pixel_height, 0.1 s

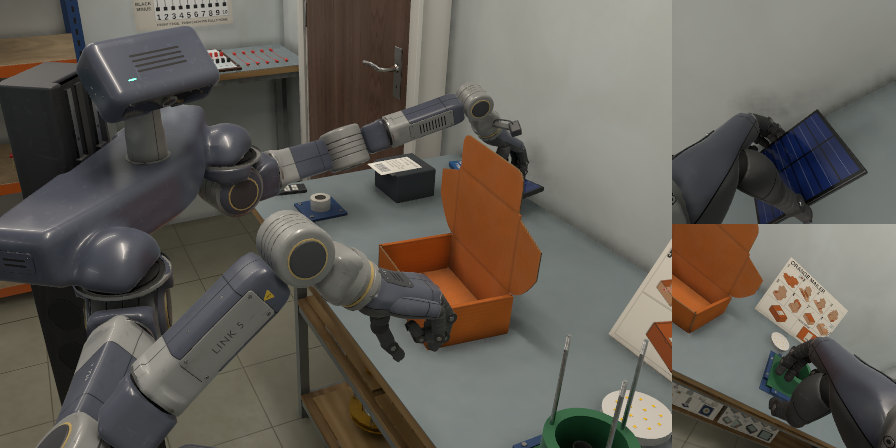R 96 524 666, 20 98 7, 91 -21 35, 29, tips 15 25 124, 24 69 125, 6 69 125, -10 40 66, -21 39 60. L 404 652 1456, 0 100 0, -84 0 -54, 95, tips 16 12 123, 21 -97 125, 4 -97 125, -12 -97 122, -27 -91 109. Base. Camera 727, 0 47 88, 100 0 0

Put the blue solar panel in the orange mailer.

R413343203500500500501t500500500i500500500m500500499r500500499l500500500 L504176081500500500485t500474505i500515501m500509500r500503500l500500500
